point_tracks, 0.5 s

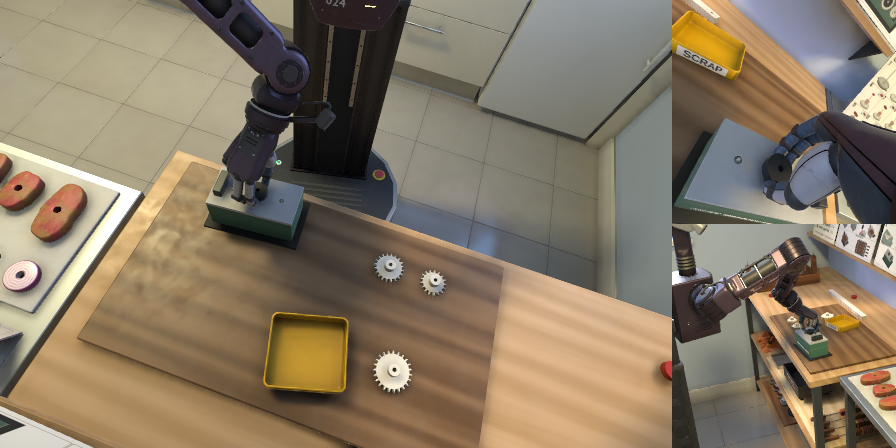R -128 -56 665, -10 47 88, -51 73 -44, 24, tips 13 22 104, 20 58 105, 4 58 105, -8 33 49, -18 34 44. Base. Camera 665, 9 -47 -88
0: (251.0, 141.9, 0.559)
1: (265.0, 179.7, 0.674)
2: (249.0, 198.2, 0.655)
3: (0.013, 0.022, 0.104)
4: (0.020, 0.058, 0.105)
5: (0.004, 0.058, 0.105)
6: (-0.008, 0.033, 0.049)
7: (-0.018, 0.034, 0.044)
base: (0.000, 0.000, 0.000)

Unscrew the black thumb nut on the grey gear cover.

0: (251.0, 142.2, 0.559)
1: (254.0, 182.4, 0.670)
2: (260.7, 195.9, 0.659)
3: (0.013, 0.038, 0.099)
4: (0.019, 0.049, 0.103)
5: (0.005, 0.050, 0.102)
6: (-0.009, 0.034, 0.048)
7: (-0.017, 0.034, 0.043)
